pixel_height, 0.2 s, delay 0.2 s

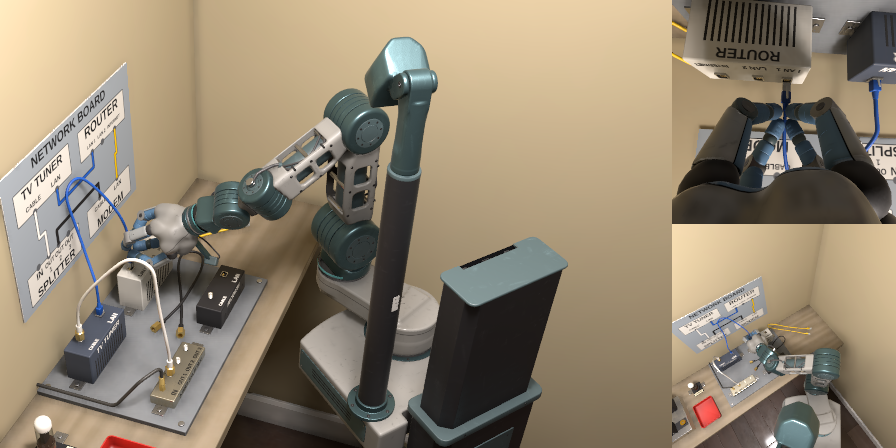R -323 1151 1397, -77 60 22, -58 -53 -62, 11, tips 0 -16 158, 16 0 157, 0 14 157, -11 0 156. Base. Camera 1312, 4 61 79, 100 -7 0

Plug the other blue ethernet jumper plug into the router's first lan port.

R133244161499496500489t500500500i500500500m500488495r513500492 B500500500
